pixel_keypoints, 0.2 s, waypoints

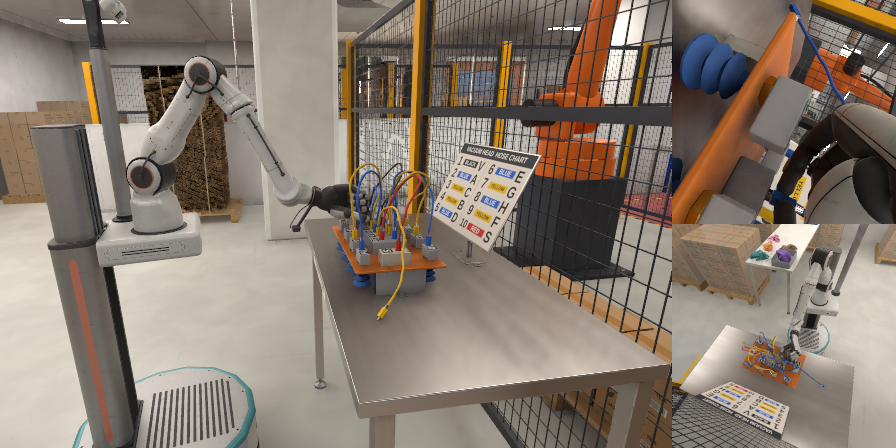R 120 -15 1317, 89 38 -24, 34 -22 92, 0, tips 22 53 155, 28 79 158, 9 64 89, -14 61 79, -31 59 72. Base. Camera 1368, -1 -96 -28

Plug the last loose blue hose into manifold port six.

R503472499534493499536491499t505521487i502477486m500500500r500500500l501500500 B500500500
